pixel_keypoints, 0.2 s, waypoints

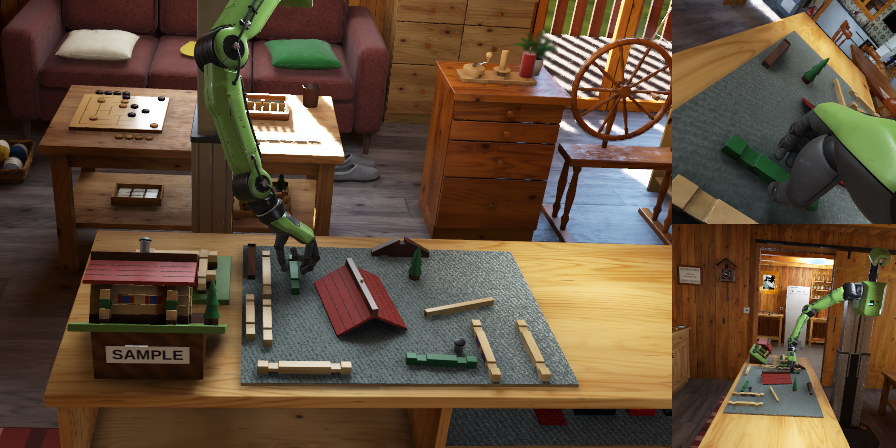R -94 95 1867, -9 92 39, 99 4 13, 26, tips 15 26 124, 24 67 125, 6 68 125, -10 40 66. Base. Camera 1036, 8 -87 -49

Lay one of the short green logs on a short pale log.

R460494505445568503469569503t500499500i500500500m500500500r500500499
